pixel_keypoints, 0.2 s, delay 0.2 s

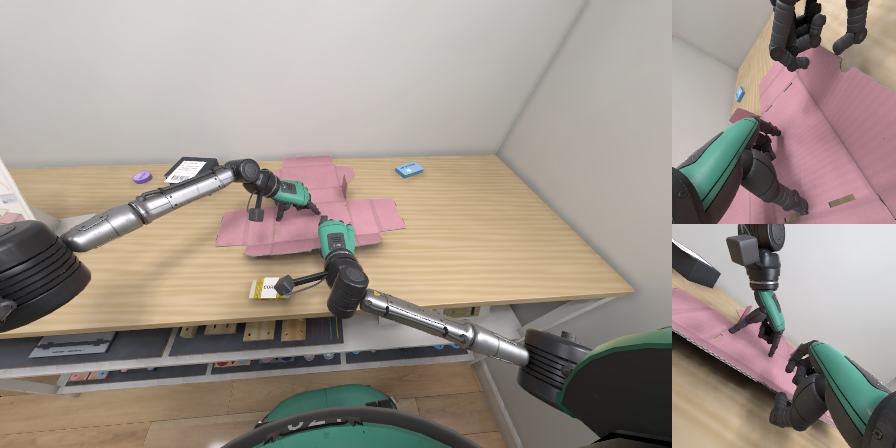R -23 45 563, -8 20 98, -10 -98 19, 19, tips 16 23 106, 17 70 107, 6 44 74, -10 40 66, -22 39 60. L -110 -26 664, -6 48 88, -97 16 -15, 72, tips 15 12 122, 15 -105 124, 6 -44 74, -10 -40 66, -21 -39 60. Base. Head -8 43. Camera 488, 1 -67 -74

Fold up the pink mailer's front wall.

R492502526490522523489509518t501506499i500500500m500500499r500500499l501500499 L460457528449495521474491521t503496502i506514504m500500500r500500500l500500500 B500500500 E500500
